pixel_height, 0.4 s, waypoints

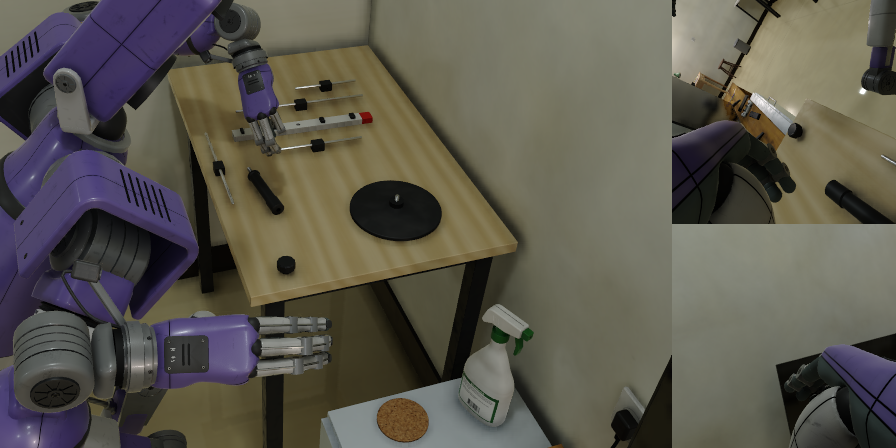R -34 631 573, 53 55 64, 84 -40 -36, 96, tips 15 -12 123, 21 106 124, 4 106 125, -13 107 122. L -78 867 1259, 36 93 3, -10 1 99, 35, tips 14 -22 124, 24 -71 125, 7 -72 125, -10 -40 66. Base. Camera 997, 3 65 76, 100 -5 0

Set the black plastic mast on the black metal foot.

R272328366 L263146110500550490501t500500500i501499500r500500500 B500500500
